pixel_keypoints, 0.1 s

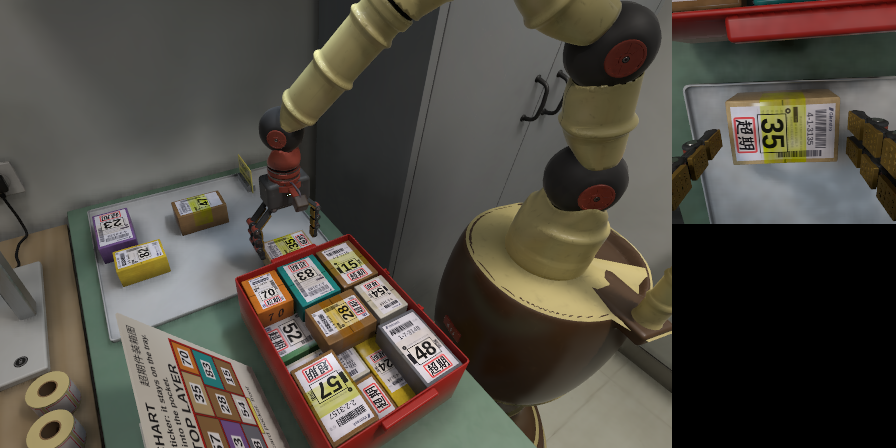R -110 41 888, -4 76 64, -86 30 -41, 119. Base. Camera 672, 5 -76 -65

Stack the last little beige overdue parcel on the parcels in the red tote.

R450466506475516501426542509 B500500500
